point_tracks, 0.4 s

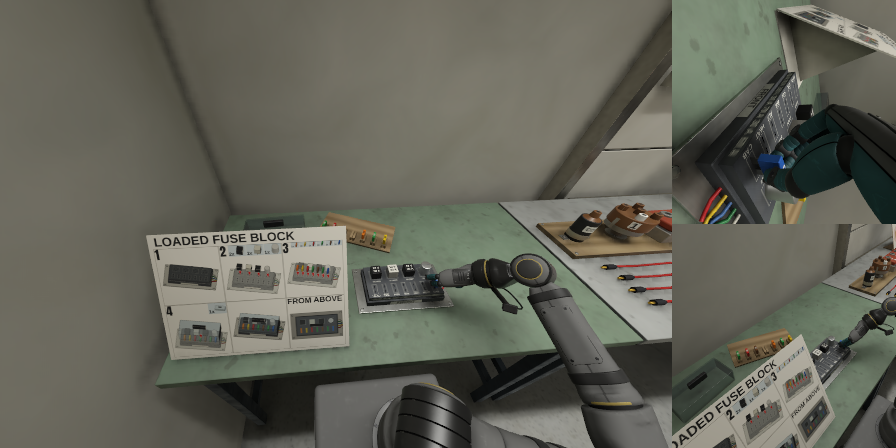R 277 158 620, -7 28 96, -100 -1 -7, 4, tips 12 30 104, 17 46 105, 4 48 104. Base. Camera 590, 0 -76 -65
0: (461.4, 278.4, 0.504)
1: (439.2, 280.0, 0.620)
2: (430.8, 280.0, 0.619)
3: (0.012, 0.030, 0.104)
4: (0.017, 0.046, 0.105)
5: (0.004, 0.048, 0.104)
base: (0.000, 0.000, 0.000)

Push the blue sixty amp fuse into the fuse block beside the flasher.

0: (458.5, 281.2, 0.513)
1: (437.0, 282.3, 0.628)
2: (430.1, 282.4, 0.627)
3: (0.018, 0.064, 0.085)
4: (0.016, 0.023, 0.092)
5: (0.004, 0.037, 0.099)
